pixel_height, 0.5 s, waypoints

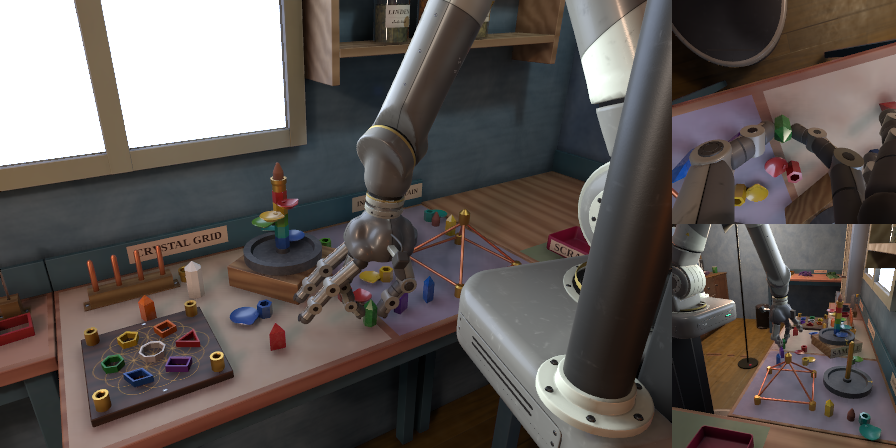R 53 478 705, -10 99 -2, -98 -10 -20, 16, tips 0 -23 175, 30 116 164, 0 17 177, -30 116 164. Camera 519, 0 42 91, 100 1 0

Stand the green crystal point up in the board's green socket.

R338284094499507500485t500506498i500485510m500490496r500485510
